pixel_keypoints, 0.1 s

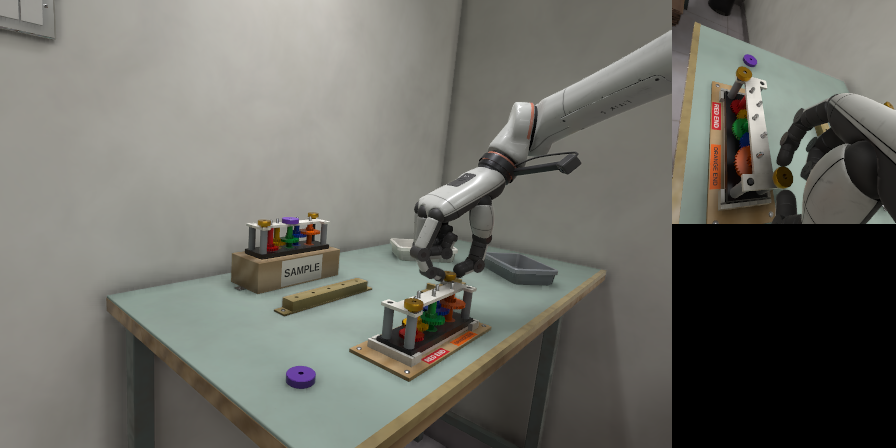R 185 92 678, -8 98 17, -97 -3 -25, 13, tips 16 42 154, 33 89 157, 9 63 101, -14 59 91, -30 58 82. Base. Camera 1065, 7 -98 -17

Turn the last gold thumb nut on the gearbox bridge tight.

R618475500616581498602581502t492507500i507494500m500500500r500500499l500500500 B500500500
